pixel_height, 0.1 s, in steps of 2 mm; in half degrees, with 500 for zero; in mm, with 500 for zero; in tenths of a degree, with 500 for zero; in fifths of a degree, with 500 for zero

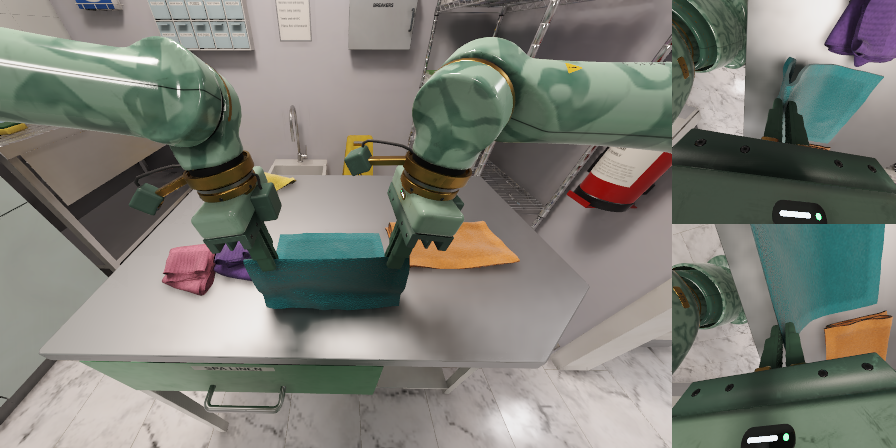R 87 252 225, -15 99 -1, -1 1 100, 6. L -100 251 220, 17 99 -2, -1 2 100, 6. Base. Head 0 40. Camera 1222, 0 64 77, 100 0 0

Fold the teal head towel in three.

R398273485498500499501 L262275486498500500501 B500500500
